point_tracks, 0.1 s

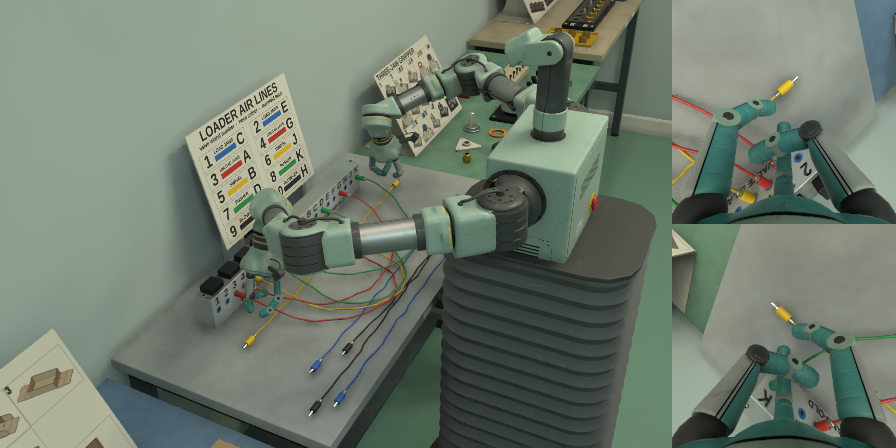R 160 -157 2255, 21 55 81, -33 82 -47, 28, tips 0 28 103, 17 9 146, -17 9 146. L -185 195 1737, -18 96 20, -51 8 -86, 29, tips 0 -29 103, 17 -9 146, -17 -10 146. Base. Camera 1160, -5 -84 -54
0: (383.0, 143.7, 2.157)
1: (392.1, 163.1, 2.266)
2: (387.1, 176.0, 2.243)
3: (0.000, 0.028, 0.103)
4: (0.017, 0.009, 0.146)
5: (-0.017, 0.009, 0.146)
10: (261.7, 258.5, 1.713)
11: (246.7, 311.1, 1.716)
12: (259.7, 307.3, 1.758)
13: (0.000, -0.029, 0.103)
14: (0.017, -0.009, 0.146)
15: (-0.017, -0.010, 0.146)
base: (0.000, 0.000, 0.000)

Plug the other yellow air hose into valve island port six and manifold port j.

0: (383.5, 148.3, 2.175)
1: (394.4, 167.4, 2.281)
2: (388.5, 180.2, 2.260)
10: (259.1, 268.1, 1.715)
11: (245.4, 321.2, 1.716)
12: (257.4, 316.9, 1.759)
14: (0.016, -0.009, 0.146)
15: (-0.016, -0.010, 0.146)
